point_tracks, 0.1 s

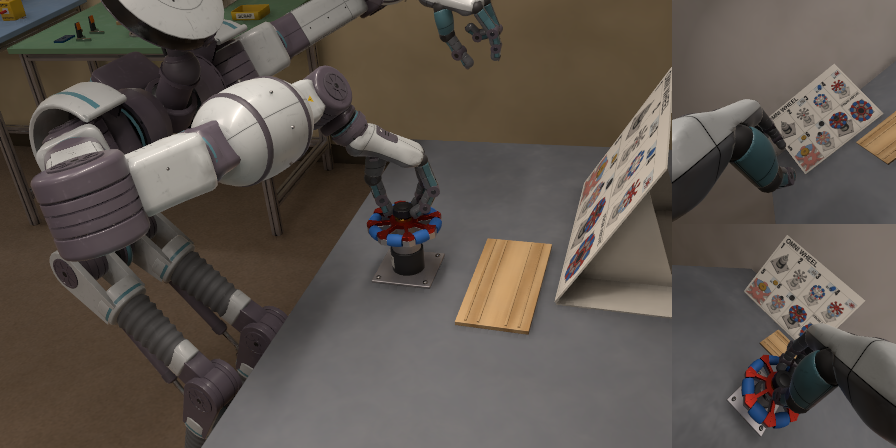R 116 -33 1371, 12 85 51, 99 -7 -13, 27, tips 22 34 153, 34 82 154, 9 82 154. L 279 -326 1499, 43 83 36, -77 12 63, 22, tips 21 -29 153, 22 -87 155, 9 -55 92. Camera 815, -13 -85 -50
0: (394.9, 142.8, 1.310)
1: (387.3, 205.2, 1.374)
2: (414.1, 203.4, 1.368)
3: (0.022, 0.034, 0.153)
4: (0.034, 0.082, 0.154)
5: (0.009, 0.082, 0.154)
10: (456.5, -3.9, 1.455)
11: (470.0, 56.9, 1.512)
12: (489.3, 51.4, 1.485)
13: (0.021, -0.029, 0.153)
14: (0.022, -0.087, 0.155)
15: (0.009, -0.055, 0.092)

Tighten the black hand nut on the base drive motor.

0: (395.7, 141.9, 1.310)
1: (392.8, 202.6, 1.378)
2: (409.7, 205.1, 1.363)
3: (0.025, 0.065, 0.143)
4: (0.032, 0.068, 0.150)
5: (0.009, 0.069, 0.149)
10: (456.6, -3.9, 1.456)
11: (470.1, 57.0, 1.513)
12: (489.4, 51.4, 1.486)
13: (0.021, -0.028, 0.153)
14: (0.022, -0.086, 0.154)
